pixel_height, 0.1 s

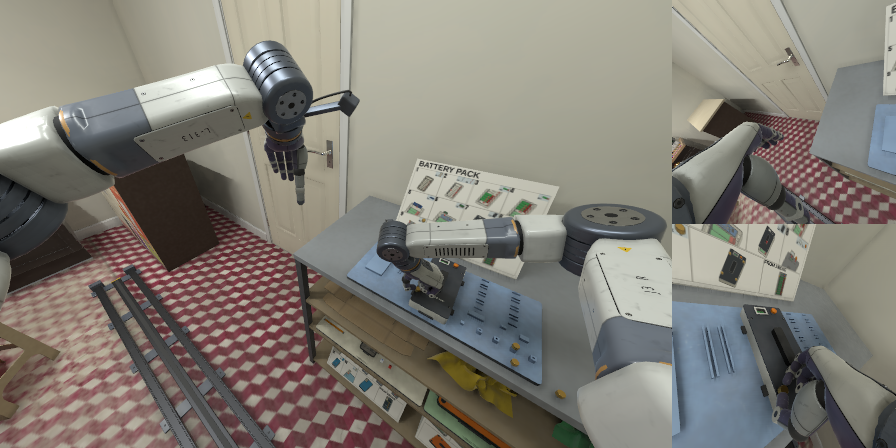R 229 517 401, -1 100 0, 100 1 5, 5, tips 17 33 106, 18 60 107, 6 45 63, -10 43 56, -22 42 51. L -83 218 446, 0 100 0, 23 0 -97, 96, tips 15 12 123, 21 -106 124, 4 -106 125, -13 -107 122, -28 -104 102. Base. Camera 559, 0 58 81, 100 0 0

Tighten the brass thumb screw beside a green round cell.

R418290042500449500504t500497500i500503500m500500501r500500501l500500501 L297185341 B500500500
